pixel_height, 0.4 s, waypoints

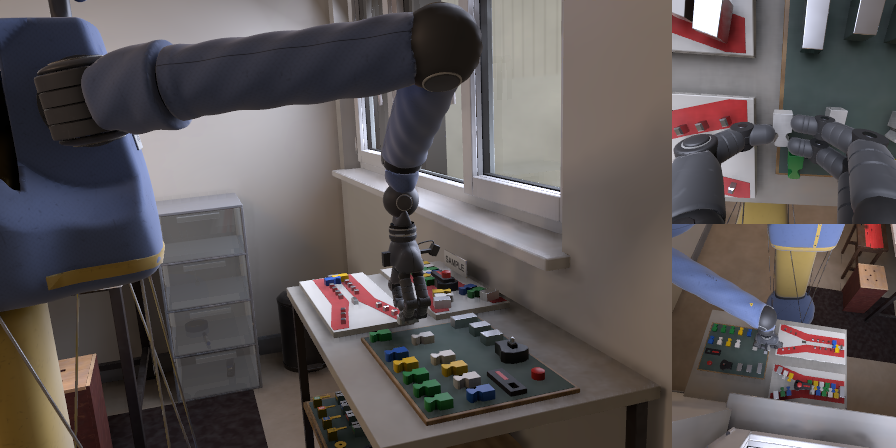R 124 491 1245, 0 100 0, 25 0 -97, 16, tips 0 -22 159, 15 17 160, -15 16 160. Camera 537, -2 21 98, 100 7 0

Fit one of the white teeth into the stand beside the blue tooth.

R377287070500500500485t500504498i500495498m500496498
